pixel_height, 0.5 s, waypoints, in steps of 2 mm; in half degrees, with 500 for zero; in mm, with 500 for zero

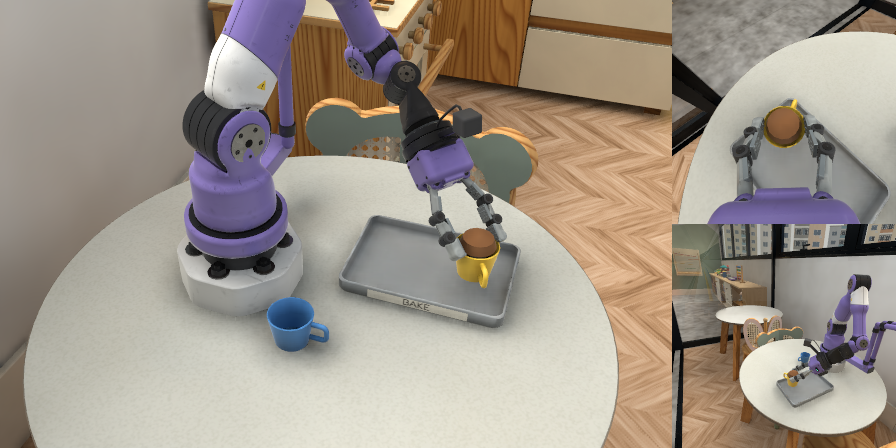R 161 524 637, 39 61 -68, -87 0 -50, 47. Camera 1150, 0 62 79, 100 0 0

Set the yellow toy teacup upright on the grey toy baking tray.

R473242310500500500493
